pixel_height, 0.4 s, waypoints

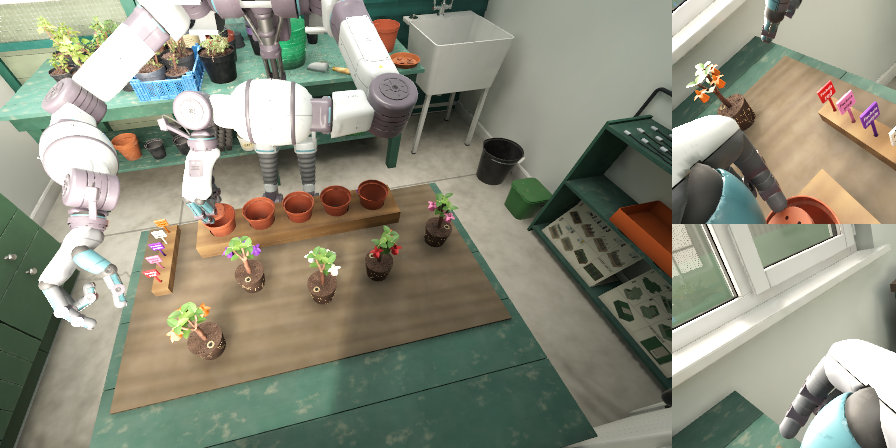R -467 566 260, 55 64 -53, -69 0 -72, 21, tips 22 29 153, 22 87 155, 9 54 93. L -335 593 557, 2 99 15, 4 -15 99, 28, tips 21 -24 153, 22 -90 155, 9 -56 79. Base. Camera 733, -1 76 64, 100 1 0

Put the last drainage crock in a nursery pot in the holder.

R102309168500500500501t500500500i500500500m500500500 L213209134500500500486t500500500i500500500m500500500
